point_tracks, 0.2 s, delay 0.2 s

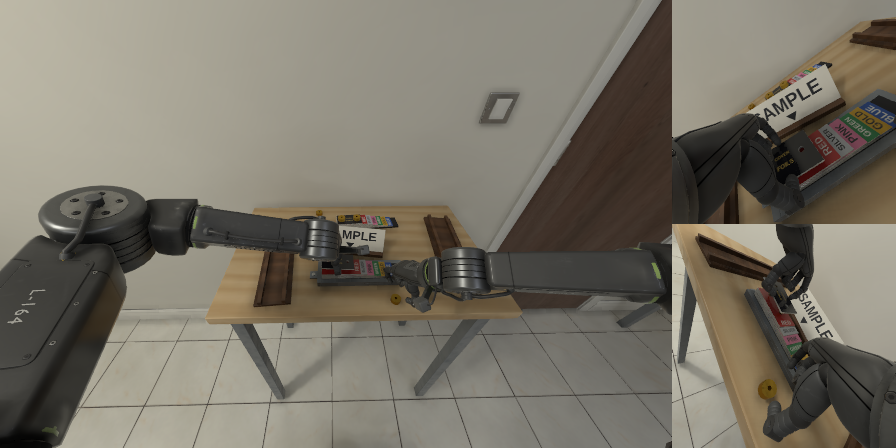R 151 165 541, 0 77 64, -52 -54 66, 31, tips 13 9 92, 13 70 92, 5 37 62, -9 34 55, -18 33 50. L 8 101 588, 15 76 63, 2 64 -77, 29, tips 13 -12 91, 13 -68 92, 6 -38 54, -8 -35 50, -17 -32 46. Base. Camera 506, 0 -77 -64
0: (407.9, 257.8, 0.465)
1: (405.1, 299.3, 0.524)
2: (390.2, 283.5, 0.558)
3: (0.013, 0.009, 0.092)
4: (0.013, 0.070, 0.092)
5: (0.005, 0.037, 0.062)
6: (-0.009, 0.034, 0.055)
7: (-0.018, 0.033, 0.050)
10: (330.2, 227.1, 0.512)
11: (338.2, 268.7, 0.569)
12: (337.6, 254.5, 0.606)
13: (0.013, -0.012, 0.091)
14: (0.013, -0.068, 0.092)
15: (0.006, -0.038, 0.054)
16: (-0.008, -0.035, 0.050)
17: (-0.017, -0.032, 0.046)
base: (0.000, 0.000, 0.000)

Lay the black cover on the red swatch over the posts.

0: (406.4, 261.2, 0.470)
1: (402.7, 300.7, 0.532)
2: (390.2, 287.3, 0.561)
3: (0.013, 0.014, 0.090)
4: (0.013, 0.064, 0.091)
7: (-0.018, 0.033, 0.049)
10: (326.0, 229.1, 0.517)
11: (337.9, 267.2, 0.579)
12: (337.5, 257.5, 0.605)
13: (0.013, -0.017, 0.090)
14: (0.014, -0.063, 0.091)
16: (-0.008, -0.035, 0.049)
17: (-0.016, -0.032, 0.046)
